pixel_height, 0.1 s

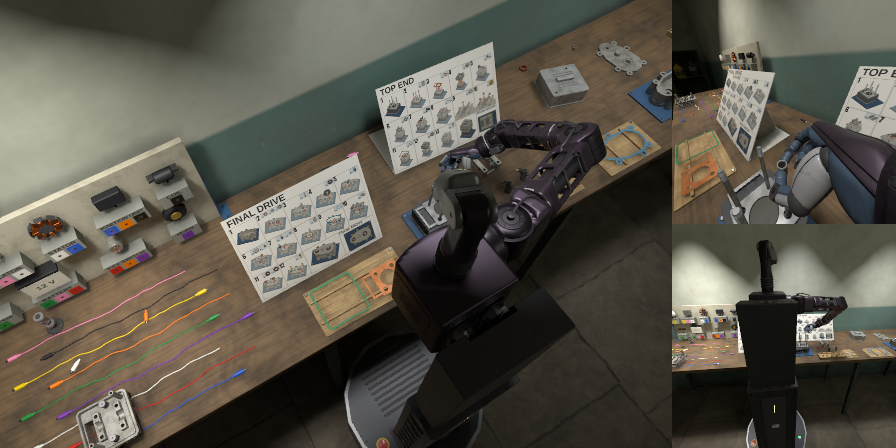R 262 1219 802, -37 71 -60, -86 -1 51, 3, tips 14 27 90, 16 48 92, 5 37 56, -9 35 49, -18 34 45. Base. Camera 1407, -5 88 48, 100 5 0

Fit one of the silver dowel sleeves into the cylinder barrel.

R447178184500500501497t500503498i501496498m500501500r500500500l500500499 B500500500
